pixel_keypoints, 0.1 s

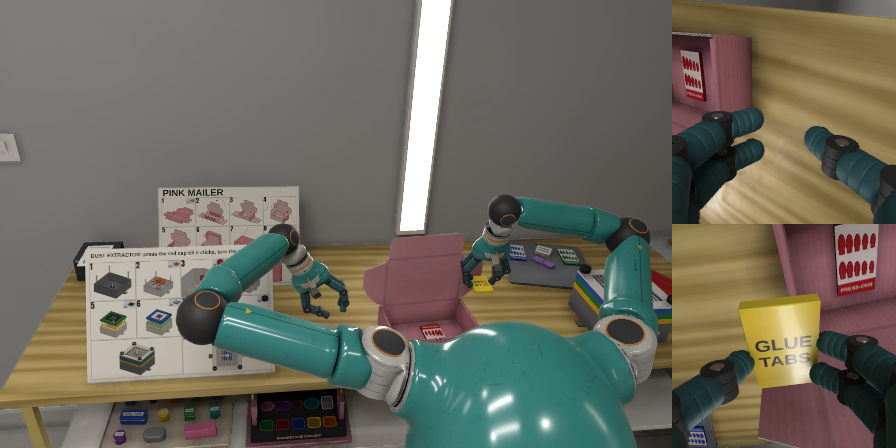R 370 141 1357, -4 73 68, -100 -2 -3, 38, tips 0 -28 146, 12 29 147, -12 25 146. L -7 205 1292, 47 73 50, -86 50 8, 26, tips 0 22 145, 12 -21 146, -12 -21 146. Base. Camera 944, 3 -88 -48

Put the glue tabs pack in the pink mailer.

R635545514632593514616594513t500506499i500492498m500498500 L472574500t500500500i500501499m500500500 B500500500
